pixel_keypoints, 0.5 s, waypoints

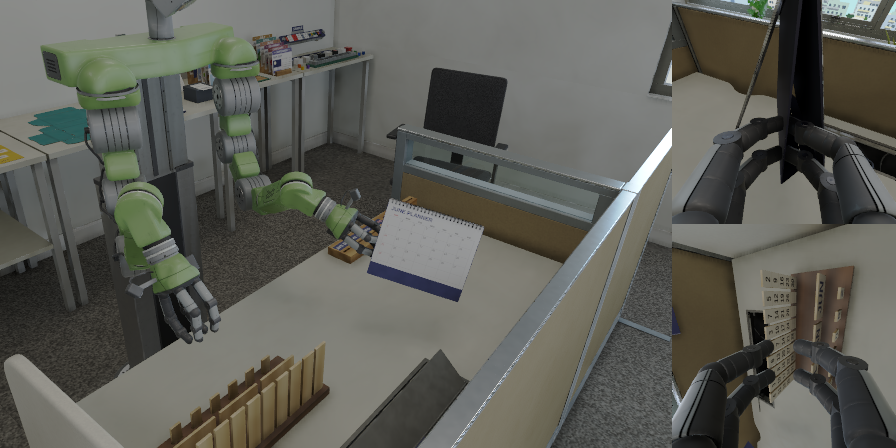R -253 199 1027, 41 91 11, -68 22 70, 20, tips 18 -18 147, 18 18 147, -18 18 147, -18 -18 147. L 112 55 1354, 84 55 -5, -29 37 -88, 0, tips 19 5 144, 18 -6 145, -18 -6 145, -18 4 145. Base. Camera 939, 4 -87 -48

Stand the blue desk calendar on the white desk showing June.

R335573499370657497357660501t500500500i500500499m500500499r500500500 L503493499543534499545529499t500472478i499526486m499531481r499463470 B500500500
